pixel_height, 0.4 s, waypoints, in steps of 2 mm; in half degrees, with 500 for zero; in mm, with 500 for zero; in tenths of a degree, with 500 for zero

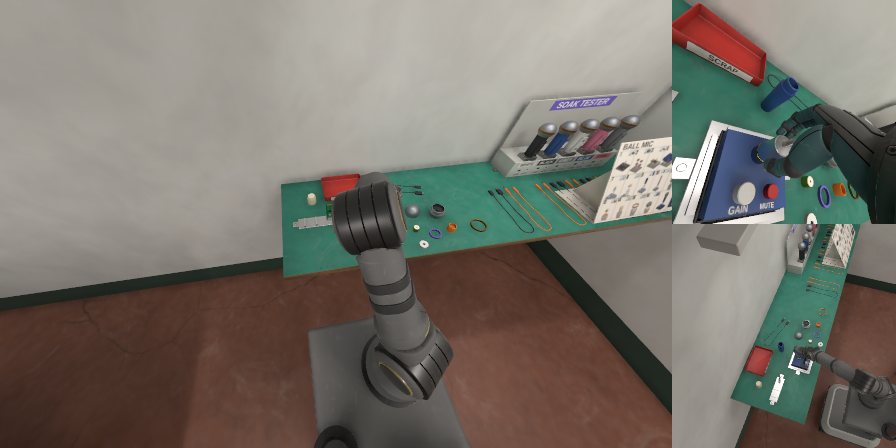R 161 602 538, 0 100 -1, 35 1 94, 35, tips 12 15 104, 20 63 105, 6 63 105. Base. Camera 1470, 0 78 63, 100 0 0

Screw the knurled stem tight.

R380212435501452501499t500500500i500499500m500501500 B500500500
